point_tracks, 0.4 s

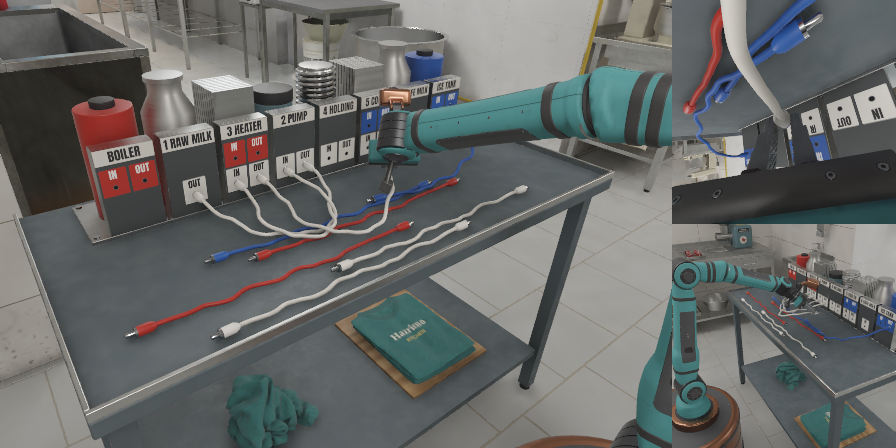R 130 -147 1196, 2 12 99, -100 -2 2, 16. Camera 568, 2 -86 -51
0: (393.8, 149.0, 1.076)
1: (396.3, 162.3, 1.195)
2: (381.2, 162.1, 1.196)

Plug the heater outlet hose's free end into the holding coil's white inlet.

0: (380.2, 147.0, 1.112)
1: (363.7, 160.2, 1.227)
2: (356.3, 161.5, 1.220)
